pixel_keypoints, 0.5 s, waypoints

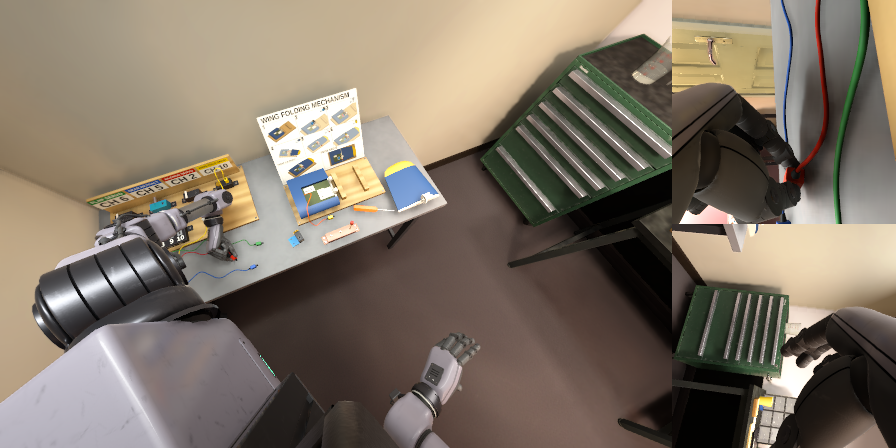R 317 355 579, 86 21 47, 14 -97 19, 96, tips 15 -12 123, 26 105 124, 5 106 125, -16 106 122, -40 102 103. L -402 126 870, 61 64 47, 48 -77 43, 0, tips 13 -38 124, 21 -58 126, 5 -44 67, -11 -40 59, -27 -37 54. Base. Head 46 69. Camera 873, 0 -36 -93

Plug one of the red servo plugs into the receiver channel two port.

R590708500i500500500r500500500 L362513446394537453389547446t505491498i499511496m500499497r500498497l500498497 B500500500
